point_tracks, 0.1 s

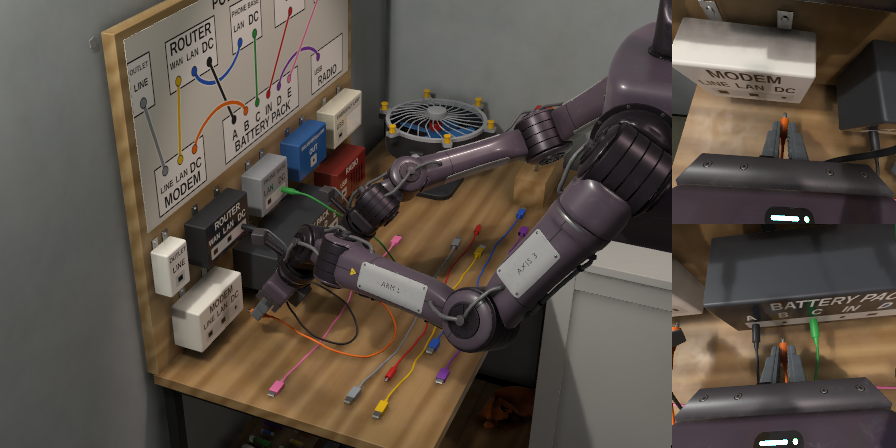R -31 87 1879, -52 58 63, 43 -46 78, 10. L -139 158 1761, -51 59 63, 42 -47 78, 10. Base. Camera 1085, -1 -86 -50
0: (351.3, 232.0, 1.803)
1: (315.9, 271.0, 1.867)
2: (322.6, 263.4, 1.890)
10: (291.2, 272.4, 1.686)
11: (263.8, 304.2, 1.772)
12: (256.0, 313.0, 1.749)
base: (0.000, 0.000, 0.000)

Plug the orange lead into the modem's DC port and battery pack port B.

0: (350.7, 232.0, 1.803)
1: (316.5, 269.7, 1.871)
2: (321.0, 264.6, 1.886)
10: (290.5, 272.3, 1.686)
11: (262.0, 305.6, 1.769)
12: (256.7, 311.5, 1.753)
